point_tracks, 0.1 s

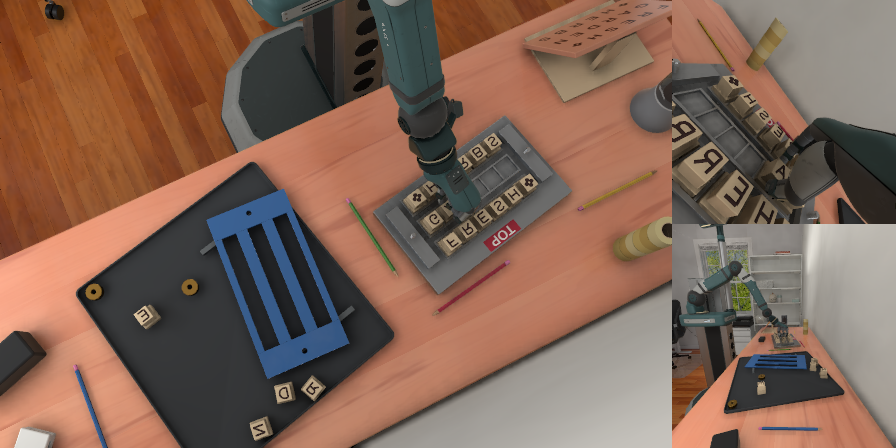R 215 -30 1085, -3 33 94, 64 73 -24, 13, tips 15 26 124, 15 63 125, 6 43 70. Base. Camera 1849, 0 -24 -97
0: (465.7, 181.1, 0.972)
1: (444.5, 200.8, 1.089)
2: (456.5, 213.5, 1.081)
3: (0.015, 0.026, 0.124)
4: (0.015, 0.063, 0.125)
5: (0.006, 0.043, 0.070)
base: (0.000, 0.000, 0.000)

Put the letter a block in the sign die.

0: (465.6, 181.2, 0.973)
1: (443.5, 199.9, 1.090)
2: (457.5, 214.5, 1.081)
3: (0.014, 0.021, 0.124)
4: (0.015, 0.067, 0.126)
